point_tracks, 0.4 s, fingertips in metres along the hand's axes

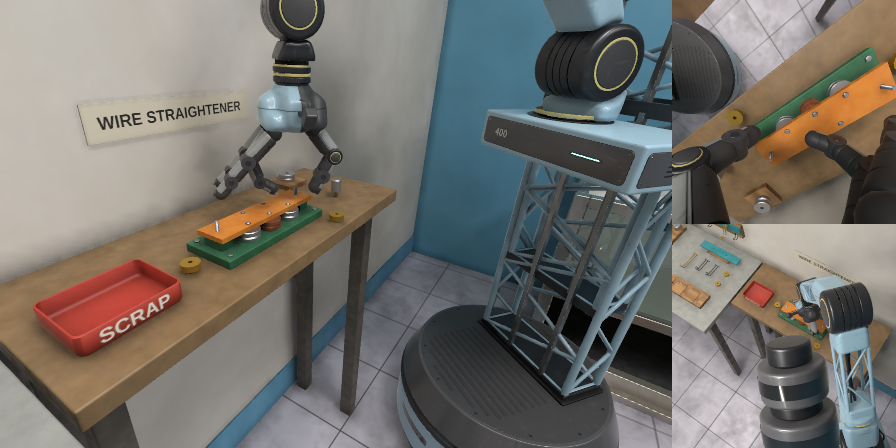R -78 -66 651, -5 90 43, -94 11 -32, 56, tips 0 -42 168, 30 125 157, 0 37 165, -30 121 160. Camera 307, 4 -90 -43
0: (291.2, 118.3, 0.599)
1: (311.8, 184.9, 0.663)
2: (270.8, 188.0, 0.639)
3 thumb: (0.000, -0.042, 0.168)
4 index: (0.030, 0.125, 0.157)
5 middle: (0.000, 0.037, 0.165)
6 ring: (-0.030, 0.121, 0.160)

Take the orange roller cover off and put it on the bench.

0: (276.1, 119.9, 0.591)
1: (296.8, 189.7, 0.643)
2: (259.1, 187.7, 0.644)
3 thumb: (0.000, -0.038, 0.168)
4 index: (0.030, 0.121, 0.160)
5 middle: (0.000, 0.030, 0.163)
6 ring: (-0.030, 0.122, 0.159)
